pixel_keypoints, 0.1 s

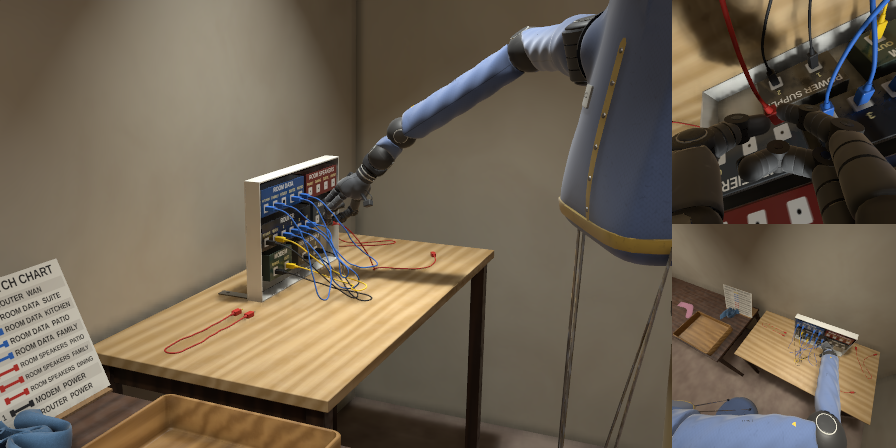R -23 -18 2551, -60 68 43, -68 -15 -71, 0, tips 0 -27 167, 15 0 171, -15 -25 119. Base. Camera 1573, 0 -97 -23

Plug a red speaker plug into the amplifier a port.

R515449500495490501488488499t500513495i500477484m500500500 B500500500
